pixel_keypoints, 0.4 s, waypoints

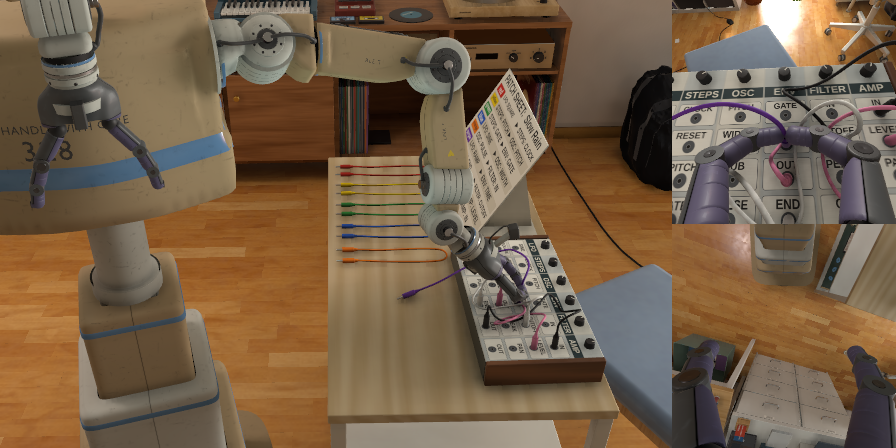R -302 -45 947, 1 82 57, 96 -17 23, 126, tips 0 -74 146, 0 74 147. L 356 124 1413, 73 54 42, 4 58 -82, 0, tips 0 9 130, 0 -7 131. Base. Camera 1732, -2 -82 -57

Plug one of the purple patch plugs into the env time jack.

R243316500203459500321432500 L644552504686609503682596506t500480486i500529476 B500500500
